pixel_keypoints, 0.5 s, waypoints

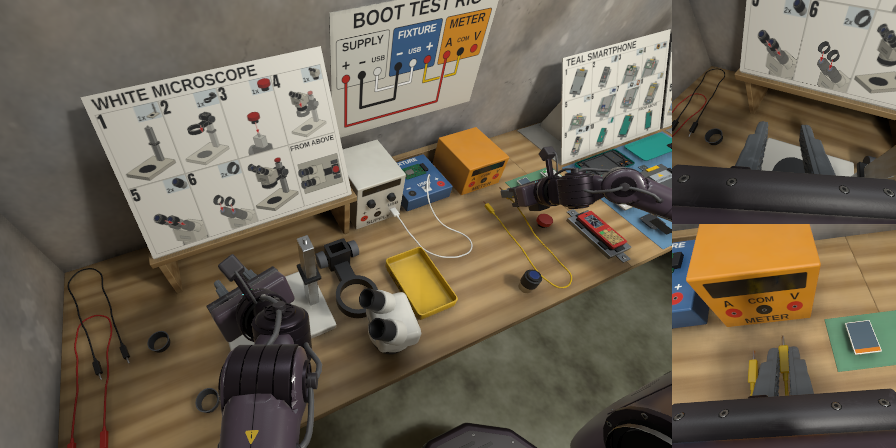R 457 -83 988, -24 -6 97, 93 -28 22, 10. L -172 95 622, -52 -21 83, 80 -47 38, 34. Base. Camera 762, -1 -64 -77

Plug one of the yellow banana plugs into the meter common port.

R690440517654446515660443514 L421625501 B499499500
